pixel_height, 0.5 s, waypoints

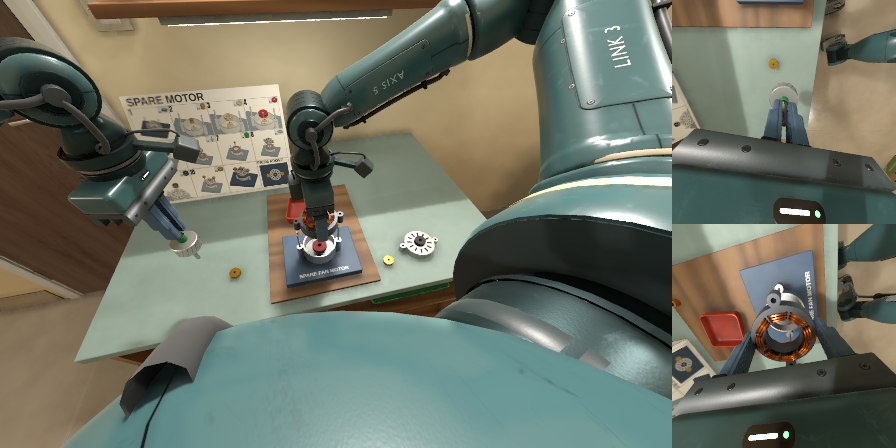R -37 354 311, 0 100 1, 22 1 -98, 80. L -263 283 229, 0 100 0, 0 0 -100, 7. Base. Head -29 50. Camera 506, 0 76 64, 100 0 0

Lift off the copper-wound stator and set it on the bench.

R364198148500500500490 L172228224500500500493 B500500500 E500500
